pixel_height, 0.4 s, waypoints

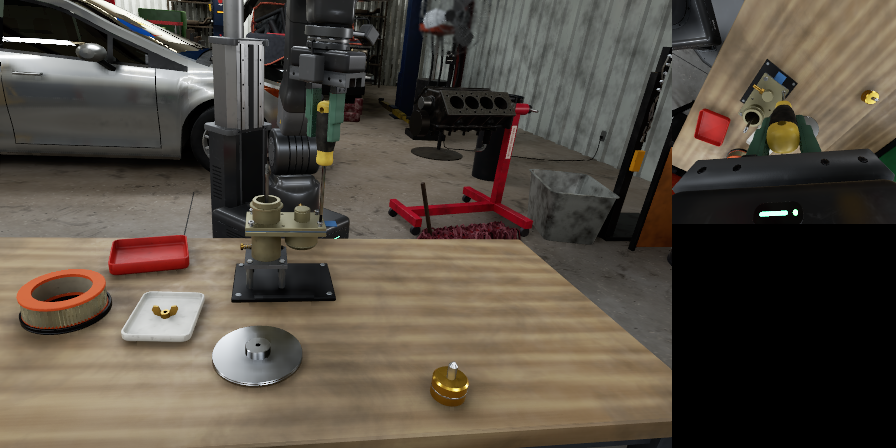R -10 148 723, 0 100 0, 77 0 -64, 32. Base. Camera 439, 3 39 92, 100 -7 0

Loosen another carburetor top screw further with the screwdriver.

R321131289500605500490 B500500500
